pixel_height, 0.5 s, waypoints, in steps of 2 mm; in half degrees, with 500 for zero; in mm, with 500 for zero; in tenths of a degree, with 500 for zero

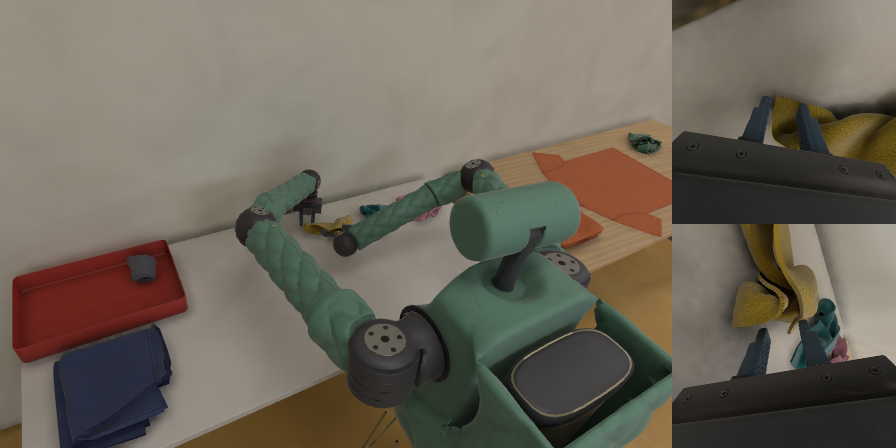R 144 1147 1290, 10 54 83, 7 -84 54, 36. L -18 1169 1376, 0 100 0, 100 0 -5, 33. Base. Camera 1990, 6 65 76, 100 -9 0

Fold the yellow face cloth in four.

R347231422500500500495 L306224406500500500496 B500500500
